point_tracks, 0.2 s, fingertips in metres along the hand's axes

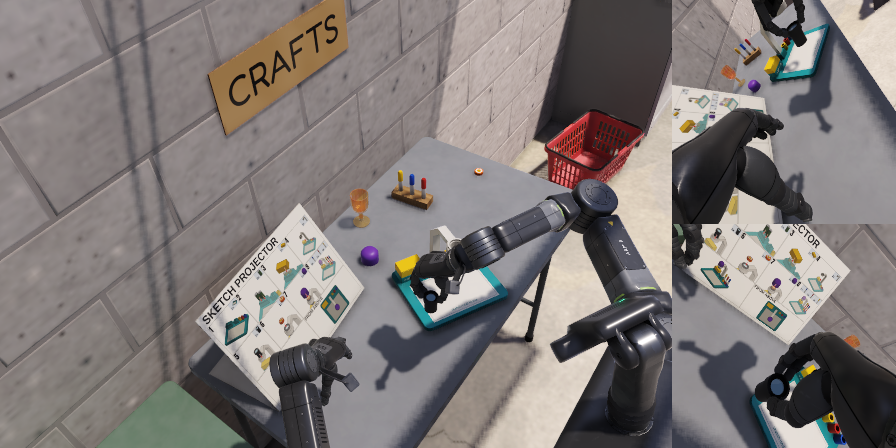R 217 163 1343, 10 71 70, -84 -31 43, 29, tips 15 22 124, 24 66 125, 6 65 125, -10 41 57, -22 41 51. L 0 326 1242, 10 70 70, -39 68 -62, 96, tips 15 12 123, 21 -106 124, 4 -106 125, -13 -107 122, -28 -104 102. Base. Camera 1277, -10 -70 -70
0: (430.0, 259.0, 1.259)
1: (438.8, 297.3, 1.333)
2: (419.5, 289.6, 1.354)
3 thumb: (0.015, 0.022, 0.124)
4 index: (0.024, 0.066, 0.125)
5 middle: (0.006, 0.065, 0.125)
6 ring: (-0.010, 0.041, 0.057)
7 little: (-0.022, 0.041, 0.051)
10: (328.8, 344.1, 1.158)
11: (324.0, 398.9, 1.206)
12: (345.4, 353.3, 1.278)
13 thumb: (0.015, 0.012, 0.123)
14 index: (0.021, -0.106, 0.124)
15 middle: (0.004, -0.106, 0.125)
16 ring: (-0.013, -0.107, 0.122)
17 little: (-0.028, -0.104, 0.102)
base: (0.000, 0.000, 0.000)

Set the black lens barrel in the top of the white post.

0: (439.2, 230.8, 1.255)
1: (444.6, 269.6, 1.332)
2: (430.9, 264.7, 1.346)
3 thumb: (0.016, 0.036, 0.121)
4 index: (0.023, 0.061, 0.124)
5 middle: (0.006, 0.057, 0.122)
6 ring: (-0.011, 0.042, 0.056)
7 little: (-0.022, 0.042, 0.051)
10: (328.9, 344.2, 1.158)
11: (324.0, 399.0, 1.206)
12: (345.4, 353.3, 1.278)
